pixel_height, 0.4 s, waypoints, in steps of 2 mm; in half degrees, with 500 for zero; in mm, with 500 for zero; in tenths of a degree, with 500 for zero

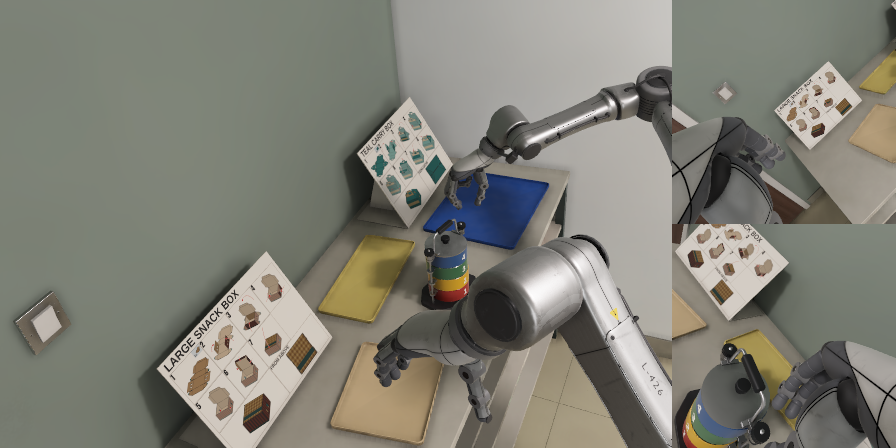R 208 925 1368, 0 100 -1, -99 0 11, 32, tips 15 27 134, 25 74 135, 7 75 135, -11 44 72. L 35 602 504, 0 100 1, 78 0 -63, 104, tips 9 10 133, 25 -112 135, 6 -113 135, -11 -113 131. Base. Camera 1995, -9 56 82, 99 15 0

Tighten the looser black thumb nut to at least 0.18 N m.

R460211515502526500499t500500500i500499500m500500500r500500500 L440385696500500500500 B500500500
